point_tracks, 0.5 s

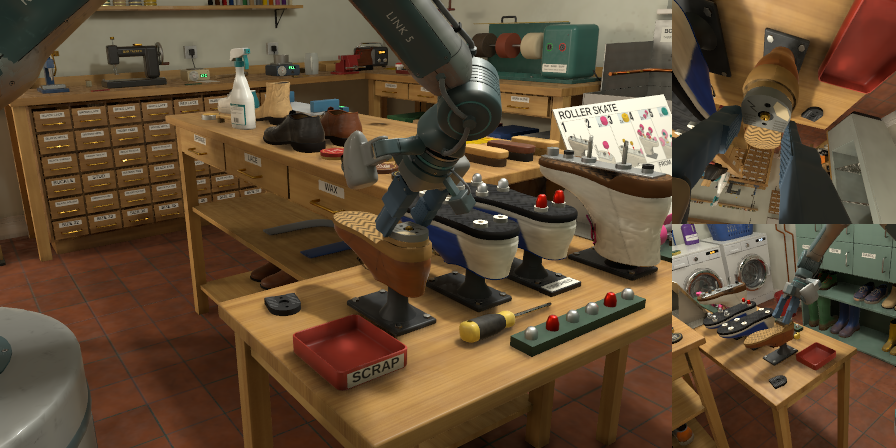R 77 0 906, -33 60 73, -85 15 -50, 51. Camera 447, -3 -95 -31
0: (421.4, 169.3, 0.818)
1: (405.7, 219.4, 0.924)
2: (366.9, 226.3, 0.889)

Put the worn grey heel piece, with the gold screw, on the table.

0: (422.4, 160.6, 0.812)
1: (405.6, 211.9, 0.917)
2: (369.0, 218.1, 0.884)
